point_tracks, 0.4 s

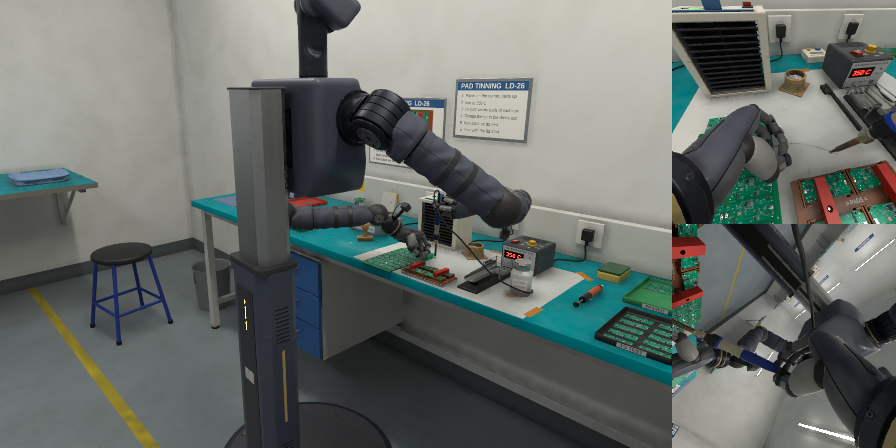R 308 -58 1441, -66 -22 72, -75 32 -58, 6, tips 15 35 124, 24 56 125, 6 55 125, -10 43 56, -22 42 51. L 301 113 1608, 45 88 -15, -66 21 -72, 0, tips 17 -42 107, 19 -51 108, 7 -45 62, -10 -43 56, -22 -42 51. Base. Camera 579, -1 -96 -28
0: (472.5, 211.9, 1.354)
1: (440.5, 202.4, 1.448)
2: (435.2, 204.9, 1.433)
3: (0.015, 0.035, 0.124)
4: (0.024, 0.056, 0.125)
5: (0.006, 0.055, 0.125)
6: (-0.010, 0.043, 0.056)
7: (-0.022, 0.042, 0.051)
10: (408.1, 225.1, 1.627)
11: (423.6, 257.5, 1.601)
12: (426.7, 255.9, 1.616)
13: (0.017, -0.042, 0.107)
14: (0.019, -0.051, 0.108)
15: (0.007, -0.045, 0.062)
16: (-0.010, -0.043, 0.056)
17: (-0.022, -0.042, 0.051)
base: (0.000, 0.000, 0.000)

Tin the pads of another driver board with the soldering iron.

0: (466.1, 211.5, 1.353)
1: (434.0, 202.3, 1.445)
2: (429.8, 204.2, 1.433)
3: (0.017, 0.048, 0.120)
4: (0.022, 0.047, 0.121)
5: (0.006, 0.050, 0.123)
7: (-0.021, 0.042, 0.051)
10: (408.1, 225.2, 1.627)
11: (423.6, 257.6, 1.601)
12: (426.7, 256.0, 1.616)
13: (0.018, -0.047, 0.103)
14: (0.020, -0.046, 0.105)
15: (0.007, -0.045, 0.063)
17: (-0.021, -0.041, 0.051)
